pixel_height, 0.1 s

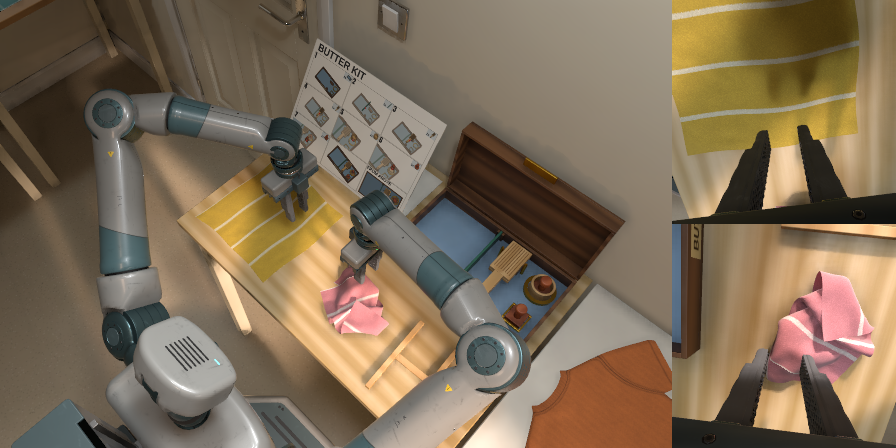R 46 1163 581, -2 100 3, -70 1 -71, 36. L -118 1163 745, 3 100 -4, 72 0 70, 31. Base. Camera 1259, -2 85 52, 100 2 0

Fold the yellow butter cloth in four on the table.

R363269097500502501500 L296210096500500500500 B500500500
